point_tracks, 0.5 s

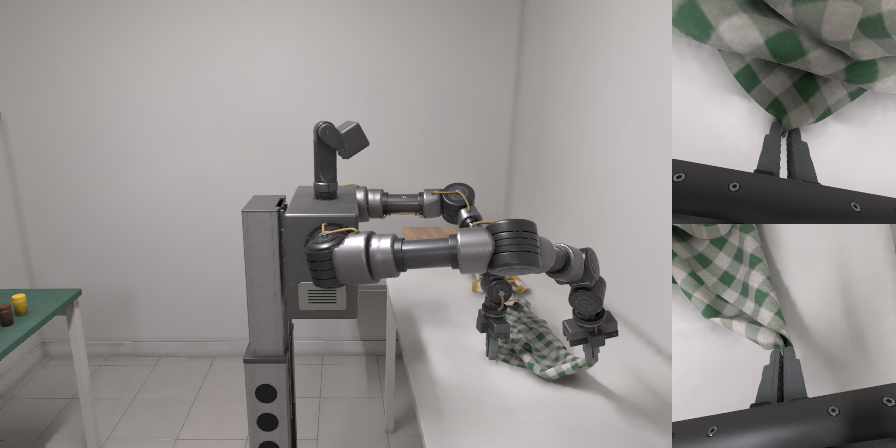R 632 327 1260, 29 82 49, 96 -26 -13, 3. L 450 377 1479, 1 96 26, 15 26 -95, 8. Base. Camera 1609, -1 -96 -26
0: (588.3, 320.0, 1.202)
1: (585.9, 356.5, 1.262)
2: (595.3, 354.4, 1.259)
10: (493.0, 315.1, 1.448)
11: (492.2, 355.5, 1.466)
12: (487.9, 350.6, 1.493)
base: (0.000, 0.000, 0.000)

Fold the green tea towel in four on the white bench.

0: (587.8, 317.5, 1.201)
1: (584.9, 354.6, 1.260)
2: (595.4, 352.3, 1.257)
10: (492.3, 311.8, 1.448)
11: (491.4, 351.9, 1.468)
12: (488.0, 347.9, 1.491)
